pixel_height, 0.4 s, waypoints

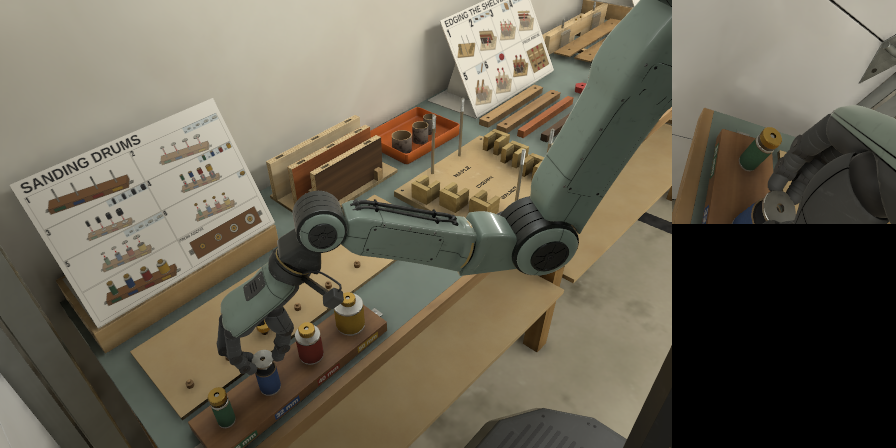R -185 704 541, -2 100 0, -96 -2 -28, 26, tips 20 33 149, 31 78 150, 8 79 150, -14 51 68. Base. Camera 815, -6 63 77, 100 9 0

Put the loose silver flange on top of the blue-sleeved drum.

R262357107500486500485t501519495i499491497m500491497r500499501
